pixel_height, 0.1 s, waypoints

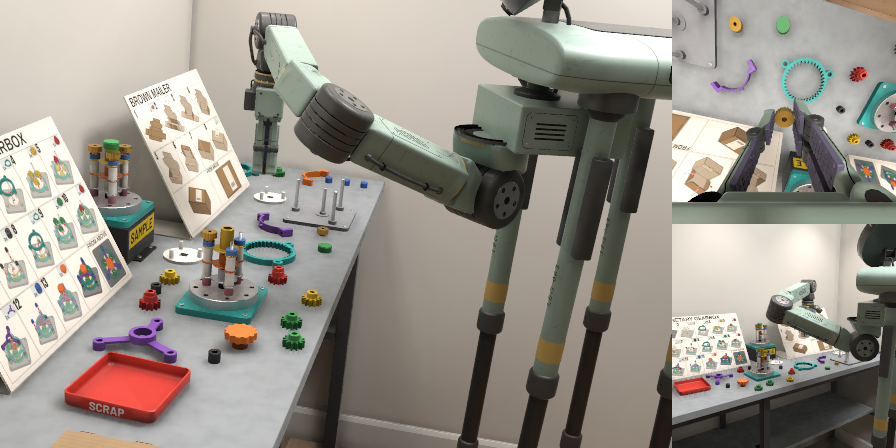R -92 428 1638, 0 100 0, 6 0 -100, 23. Base. Camera 600, 3 31 95, 99 -10 0

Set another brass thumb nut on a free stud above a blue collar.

R264161171500501500494 B494521544
